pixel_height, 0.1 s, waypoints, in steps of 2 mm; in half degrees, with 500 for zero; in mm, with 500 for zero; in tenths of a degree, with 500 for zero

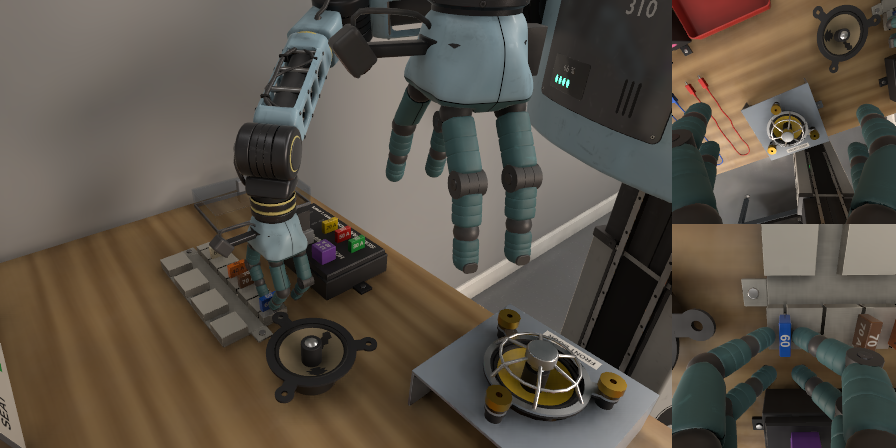R -80 448 543, 0 100 0, -62 0 79, 13, tips 19 -14 131, 19 15 131, -19 14 131, -19 -14 131. L 86 172 316, 0 100 0, -24 0 97, 112, tips 19 66 131, 19 -66 131, -19 -66 131, -19 66 131. Base. Camera 1328, 0 52 85, 100 -1 0

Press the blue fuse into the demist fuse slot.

R278290440500499500499t500502500i500498500m500497500r500502500 L447199578500500500500 B500500500
